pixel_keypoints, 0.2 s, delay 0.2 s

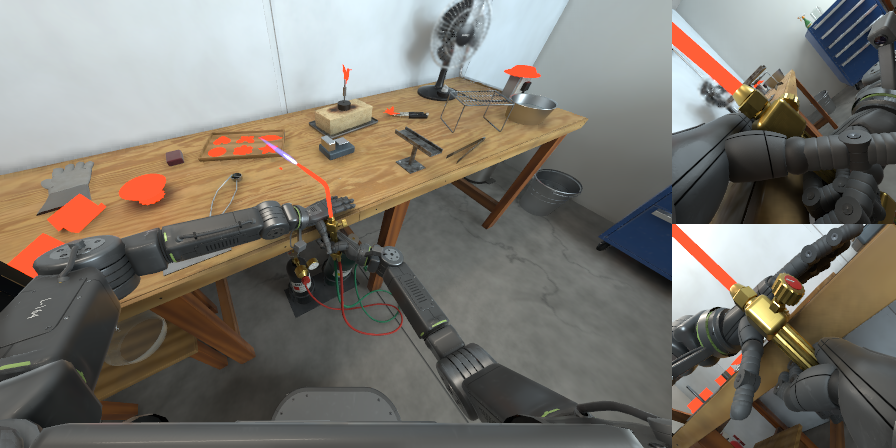R -53 65 617, -94 24 -24, -33 -77 54, 0, tips 20 54 91, 17 37 54, 4 34 55, -9 31 49, -18 30 46. L -8 6 652, 35 42 84, -73 69 -4, 81, tips 89 15 58, 23 -120 82, 4 -129 86, -15 -122 82, -33 -103 72. Base. Head 0 49. Camera 1239, 0 -66 -75

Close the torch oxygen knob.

R520518503481539503479530503t501510493i500501498m500501500r499504498l501502497 L479479524t500498501i500500500m500500500r500499499l500501500 B500500500
